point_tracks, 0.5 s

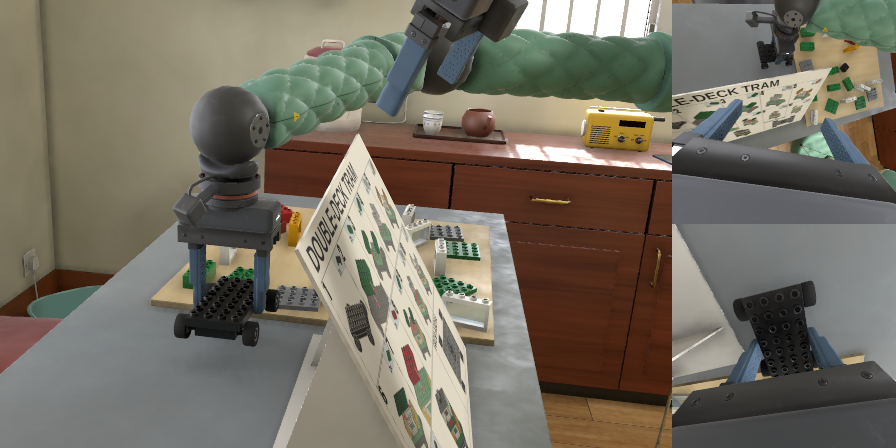R -127 89 943, -4 95 30, -98 -9 15, 63. L 82 -132 743, -37 70 62, 55 -37 75, 110. Base. Camera 440, 5 -95 -30
0: (228.8, 200.8, 0.907)
1: (262.4, 301.2, 0.937)
2: (195.4, 293.9, 0.949)
10: (484.3, -32.4, 0.669)
11: (452.7, 66.5, 0.792)
12: (388.1, 99.8, 0.694)
base: (0.000, 0.000, 0.000)

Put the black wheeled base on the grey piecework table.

0: (226.9, 229.7, 0.915)
1: (254.5, 327.9, 0.946)
2: (198.4, 321.2, 0.957)
10: (484.0, -34.1, 0.671)
11: (452.6, 64.8, 0.794)
12: (388.2, 97.9, 0.696)
base: (0.000, 0.000, 0.001)
